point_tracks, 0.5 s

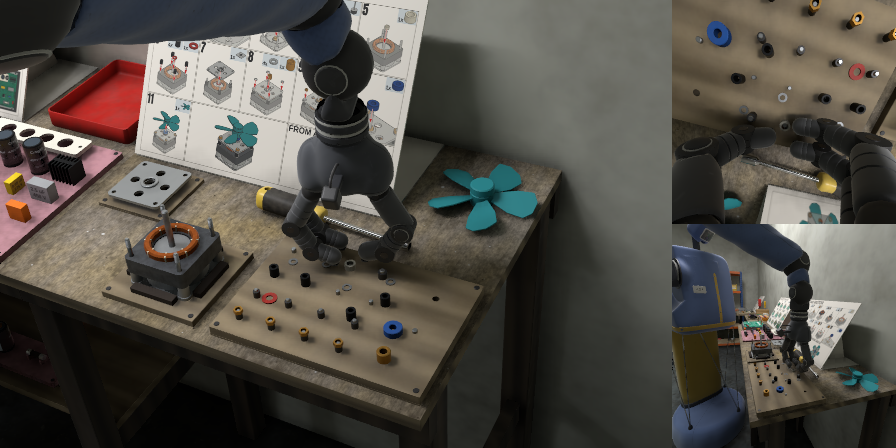R 19 38 1169, 7 79 61, -96 -11 25, 17, tips 0 -21 159, 15 19 160, -15 18 160. Camera 766, -7 -78 -62
0: (344.7, 174.0, 1.096)
1: (365.4, 256.0, 1.165)
2: (336.2, 252.4, 1.174)
3: (0.000, -0.021, 0.159)
4: (0.015, 0.019, 0.160)
5: (-0.015, 0.018, 0.160)

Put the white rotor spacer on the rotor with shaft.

0: (344.5, 178.0, 1.099)
1: (365.4, 259.5, 1.168)
2: (336.1, 256.0, 1.177)
4: (0.015, 0.019, 0.161)
